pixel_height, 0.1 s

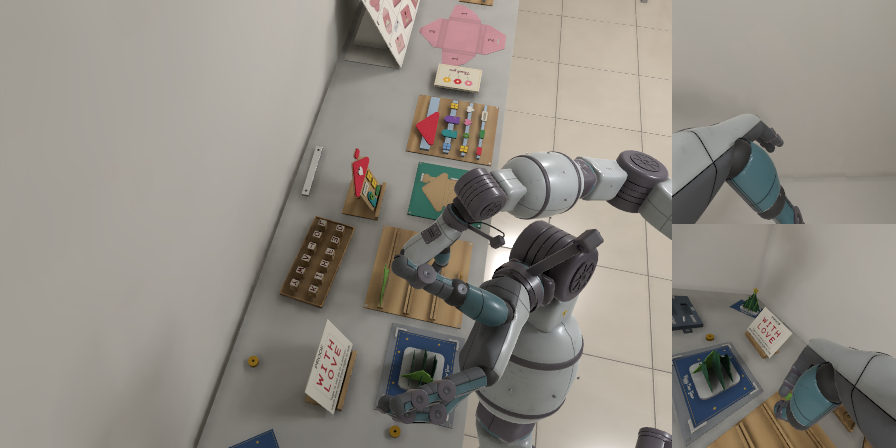R 175 1175 625, 2 99 -12, -96 -1 -27, 0, tips 22 44 153, 24 73 155, 9 54 93. L 62 578 242, -92 -39 -6, 7 -30 95, 119, tips 21 14 152, 30 -130 154, 6 -130 154. Base. Camera 1314, -1 83 55, 100 2 0

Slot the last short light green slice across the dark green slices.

R422264133502519503500t500500500i500500500m500500500 L403334736t500500500i500500500m500500500 B500500500
